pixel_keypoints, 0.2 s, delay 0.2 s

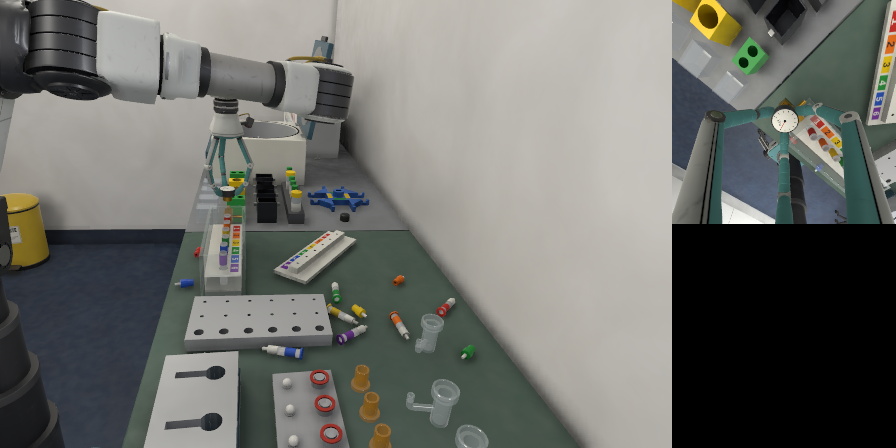R -287 -89 1153, -8 92 39, 44 38 -81, 35, tips 0 -22 198, 21 13 199, -21 13 199. Base. Camera 541, 8 -91 -40

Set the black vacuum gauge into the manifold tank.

R390382500390445495394452506t500519494i470485488m529485489 B500500500
